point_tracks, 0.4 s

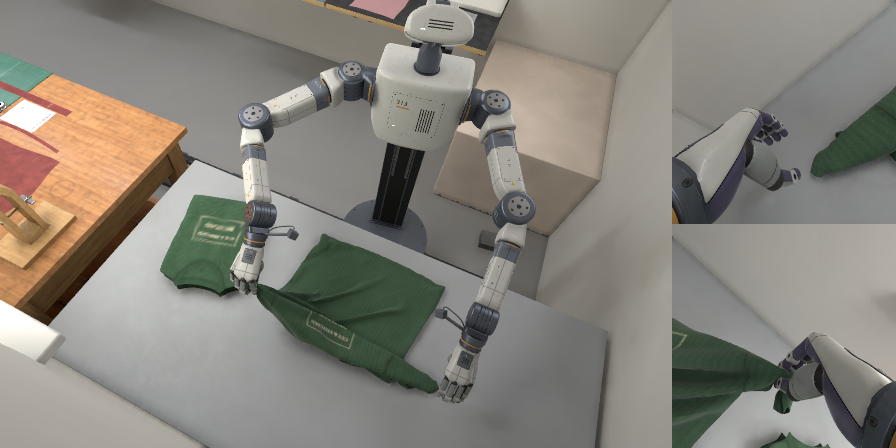R -238 186 1194, -11 73 68, -24 64 -73, 1, tips 13 36 125, 21 51 126, 3 53 126, -13 48 122, -27 49 109. L 304 446 1164, -14 72 68, 40 -59 70, 54, tips 15 -12 124, 21 -82 125, 4 -82 126, -12 -82 122, -28 -84 109. Base. Camera 1299, 4 -54 -84
0: (250.7, 259.9, 1.113)
1: (253.4, 285.1, 1.202)
2: (250.6, 290.7, 1.187)
3: (0.013, 0.036, 0.125)
4: (0.021, 0.051, 0.126)
5: (0.003, 0.053, 0.126)
6: (-0.013, 0.048, 0.122)
7: (-0.027, 0.049, 0.109)
10: (458.4, 361.3, 1.082)
11: (446.4, 371.2, 1.190)
12: (440.7, 393.9, 1.138)
13: (0.015, -0.012, 0.124)
14: (0.021, -0.082, 0.125)
15: (0.004, -0.082, 0.126)
16: (-0.012, -0.082, 0.122)
17: (-0.028, -0.084, 0.109)
base: (0.000, 0.000, 0.000)

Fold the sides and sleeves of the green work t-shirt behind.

0: (250.7, 259.8, 1.113)
1: (253.3, 285.1, 1.202)
2: (250.7, 290.4, 1.187)
3: (0.021, 0.079, 0.101)
4: (0.018, 0.026, 0.113)
5: (0.005, 0.039, 0.119)
6: (-0.013, 0.047, 0.122)
10: (461.7, 359.2, 1.071)
11: (448.9, 369.0, 1.179)
12: (444.5, 392.5, 1.127)
13: (0.015, -0.013, 0.124)
15: (0.004, -0.082, 0.125)
16: (-0.012, -0.081, 0.122)
